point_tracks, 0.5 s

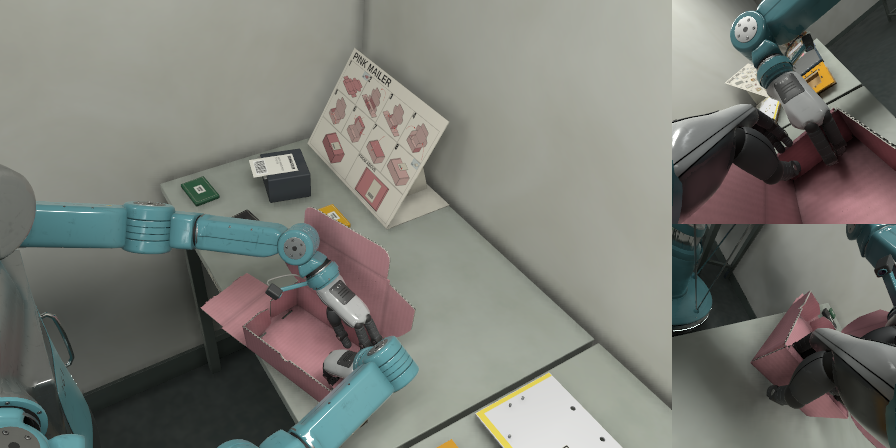R 22 310 1177, 12 65 75, -73 -45 51, 26, tips 15 26 124, 21 67 125, 4 68 125. L 37 229 1179, 17 83 54, -77 -23 60, 24, tips 15 -27 124, 21 -66 126, 4 -66 125. Base. Camera 1037, 0 -75 -66
0: (339.3, 356.9, 1.088)
1: (356.0, 396.1, 1.165)
2: (337.6, 381.7, 1.189)
3: (0.015, 0.026, 0.124)
4: (0.021, 0.067, 0.125)
5: (0.004, 0.068, 0.125)
10: (344.1, 296.4, 1.115)
11: (345.5, 341.3, 1.192)
12: (363.9, 349.5, 1.166)
13: (0.015, -0.027, 0.124)
14: (0.021, -0.066, 0.126)
15: (0.004, -0.066, 0.125)
base: (0.000, 0.000, 0.000)

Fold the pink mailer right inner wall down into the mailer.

0: (340.7, 356.7, 1.088)
1: (357.0, 395.9, 1.166)
2: (338.8, 381.6, 1.189)
4: (0.021, 0.068, 0.125)
10: (339.9, 287.7, 1.104)
11: (339.3, 331.6, 1.185)
12: (357.5, 340.4, 1.160)
13: (0.014, -0.027, 0.125)
14: (0.021, -0.062, 0.126)
15: (0.004, -0.067, 0.126)
